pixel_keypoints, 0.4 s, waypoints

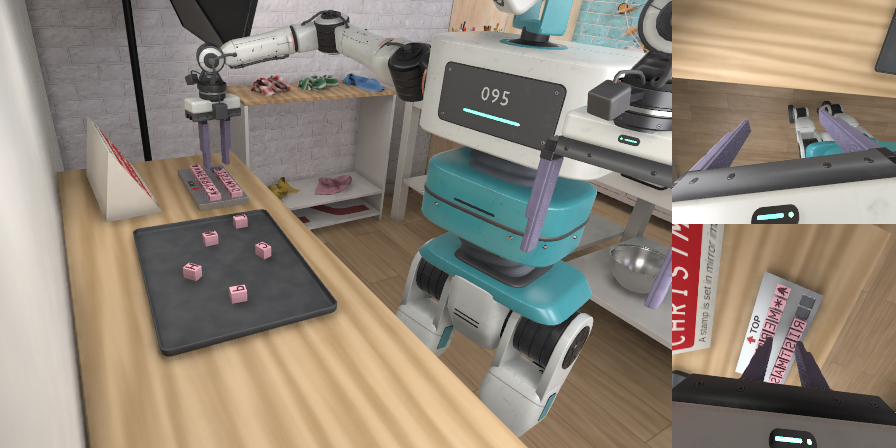R -313 -165 1222, -7 88 48, 76 -27 60, 42. L 286 47 529, -6 88 47, -68 -38 62, 128. Base. Camera 530, 6 -88 -48

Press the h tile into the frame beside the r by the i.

R371359403369439398381425416 L787412500
